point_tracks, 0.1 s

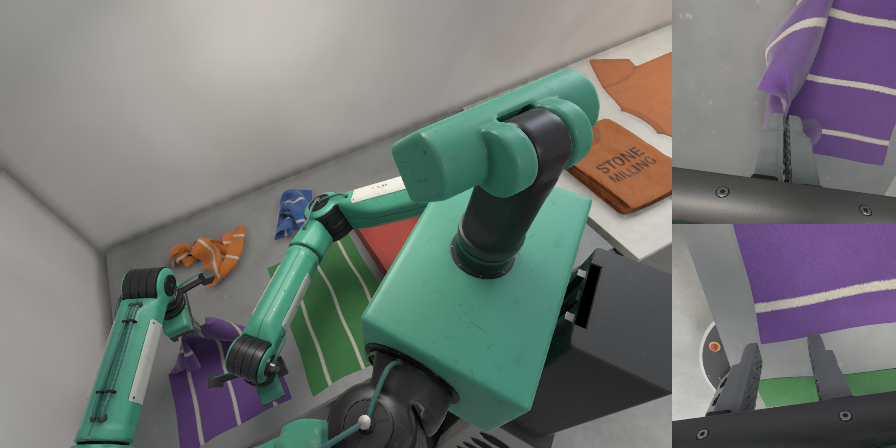R -142 372 850, 8 59 81, -43 -71 56, 38. L -328 238 847, 8 58 81, 42 71 -56, 3. Base. Camera 957, -9 -59 -80
0: (261.4, 370.2, 0.753)
1: (278.2, 396.1, 0.834)
2: (269.7, 371.9, 0.866)
10: (169.8, 304.9, 0.751)
11: (194.0, 330.3, 0.841)
12: (192.1, 321.7, 0.854)
base: (0.000, 0.000, 0.000)

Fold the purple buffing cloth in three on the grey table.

0: (261.3, 370.1, 0.753)
1: (278.1, 396.0, 0.834)
2: (269.7, 371.9, 0.867)
10: (175.3, 303.6, 0.789)
11: (197.7, 327.0, 0.881)
12: (195.7, 318.8, 0.893)
